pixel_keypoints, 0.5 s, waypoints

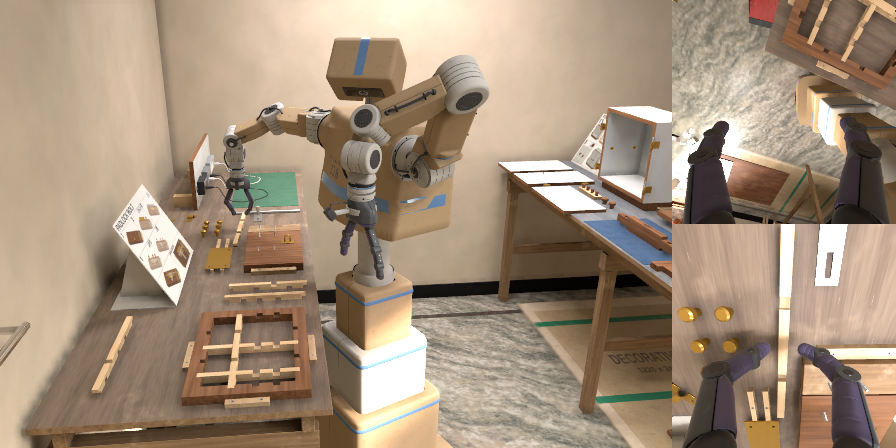R -380 -49 2362, 1 94 35, 100 -2 3, 32, tips 0 -24 146, 0 24 147. L 56 82 1319, 1 94 35, -50 -30 81, 126, tips 0 75 146, 0 -74 147. Base. Camera 849, -1 -94 -35

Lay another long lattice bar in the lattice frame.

R403455507399498507409498507t500500500i500500500 L524477500
